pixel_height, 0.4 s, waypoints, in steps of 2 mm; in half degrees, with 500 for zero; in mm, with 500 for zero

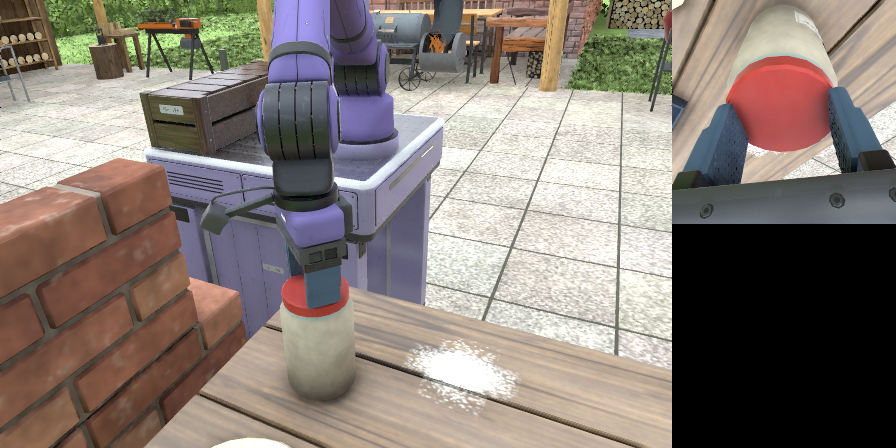R -42 320 481, 0 100 0, -36 0 93, 62. Camera 1358, -2 46 89, 100 5 0

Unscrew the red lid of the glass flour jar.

R314278518499435500501
